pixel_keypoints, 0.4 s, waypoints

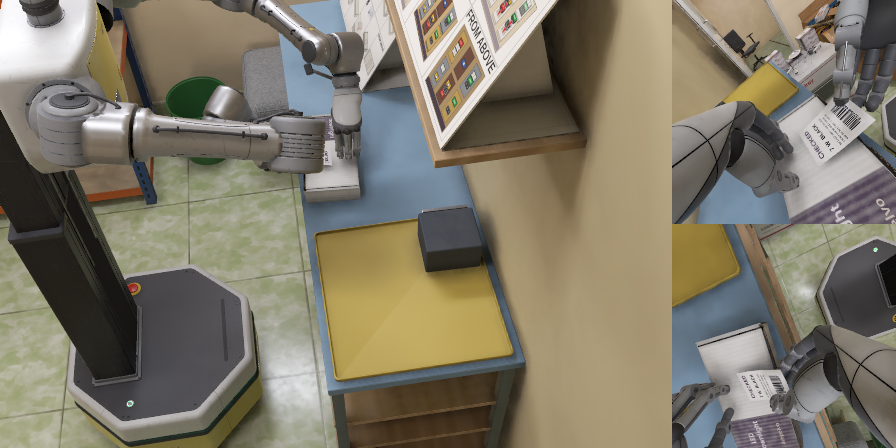R -95 -172 1821, 76 -11 64, -23 87 43, 23, tips 15 31 134, 25 70 136, 6 70 135, -11 71 131. L 19 -183 1844, 6 65 75, -4 -75 66, 26, tips 15 -27 136, 25 -70 136, 6 -70 135, -11 -71 131. Base. Camera 2170, -6 -64 -77

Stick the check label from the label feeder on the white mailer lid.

R413396501458371495456401497t500499500i500500500m500500500r500500500 L503316489505366488506383491t501497499i500500500m500500500r500500500 B501499500
